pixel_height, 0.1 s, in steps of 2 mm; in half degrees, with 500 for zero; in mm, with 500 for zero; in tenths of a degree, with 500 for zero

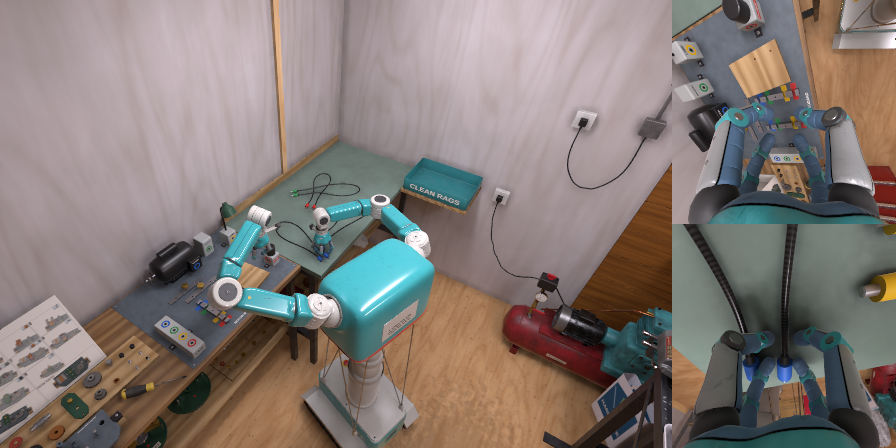R -13 1353 1354, 5 100 -8, 99 -6 -10, 33, tips 0 -23 122, 23 0 122, 0 24 123, -24 0 123. L -270 1072 1067, -16 97 18, 98 18 -7, 34, tips 0 24 123, 23 0 123, 0 -24 123, -24 0 123. Base. Camera 2226, 2 65 76, 100 -4 0

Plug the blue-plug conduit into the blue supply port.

R322252435500500499501t500499500i501500501m500500500r500500500 L255250577500500500499t500500500i500500500m500500500r500500500 B500500500
